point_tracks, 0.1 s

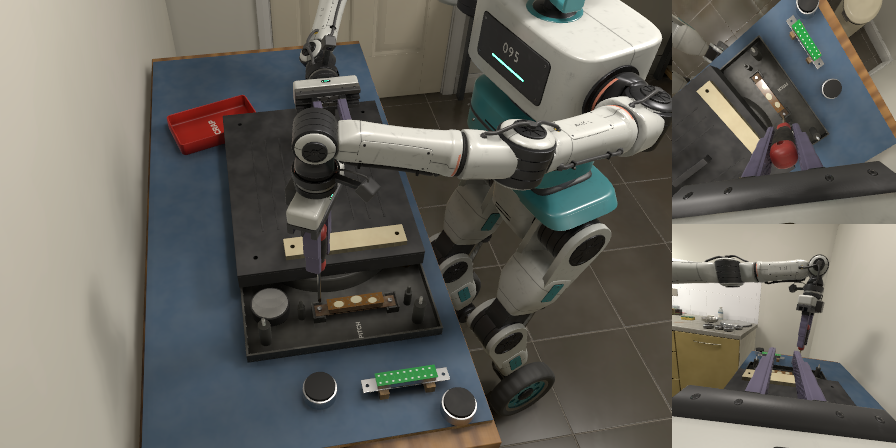R 5 -152 1214, 17 76 -62, -99 12 -12, 32. L -30 54 1080, 0 67 74, -32 70 -64, 33. Base. Camera 1020, 1 -67 -74
0: (327.3, 100.0, 1.289)
1: (351.4, 140.0, 1.217)
2: (324.0, 143.0, 1.211)
10: (315.7, 205.2, 0.991)
11: (311.6, 267.0, 1.063)
12: (322.2, 243.8, 1.096)
base: (0.000, 0.000, 0.000)

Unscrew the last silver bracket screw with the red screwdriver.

0: (327.3, 100.2, 1.289)
1: (351.4, 140.2, 1.217)
2: (324.0, 143.2, 1.211)
10: (315.6, 205.3, 0.991)
11: (312.9, 263.8, 1.067)
12: (320.8, 246.9, 1.092)
